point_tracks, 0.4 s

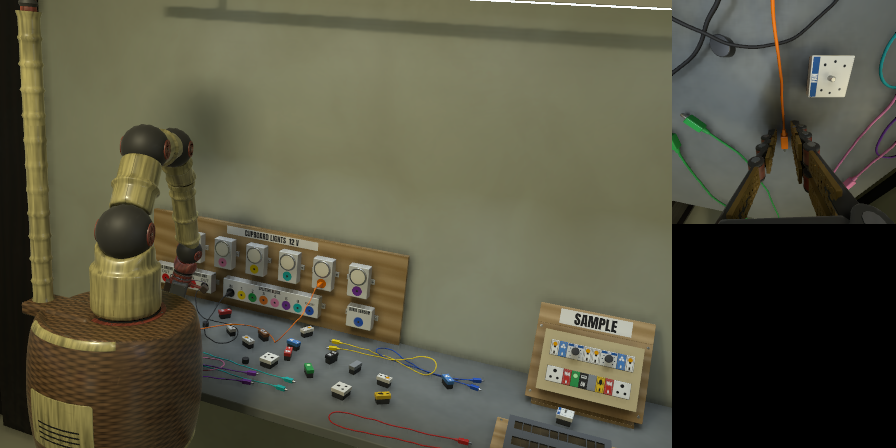R -561 344 2100, -31 92 22, 14 27 -95, 23. Base. Camera 968, 8 -96 -27
0: (175.9, 293.9, 2.074)
1: (167.4, 323.6, 2.121)
2: (166.0, 329.1, 2.080)
base: (0.000, 0.000, 0.000)

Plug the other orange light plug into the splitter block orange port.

0: (175.7, 294.7, 2.074)
1: (166.9, 325.9, 2.110)
2: (166.2, 328.4, 2.091)
